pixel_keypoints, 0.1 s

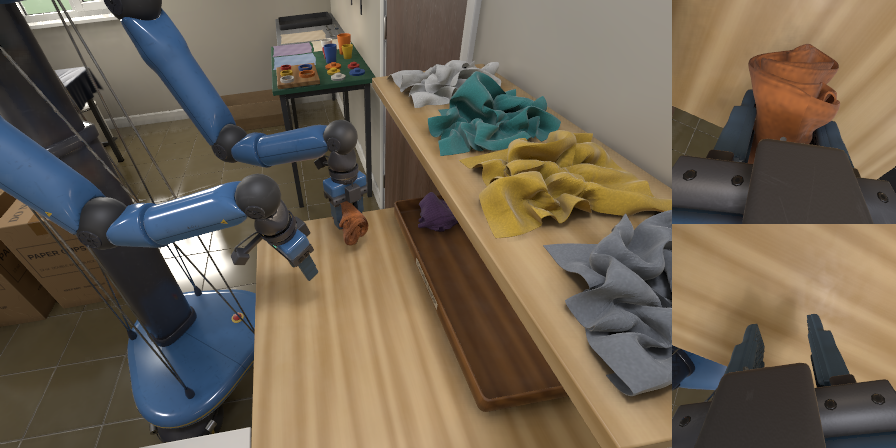R -70 89 776, 27 61 75, 67 44 -60, 44. L 32 -13 934, 10 79 61, -87 37 -34, 49. Base. Camera 668, -8 -76 -65

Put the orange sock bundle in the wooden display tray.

R445512500 L507431500501497502521484499 B503495508
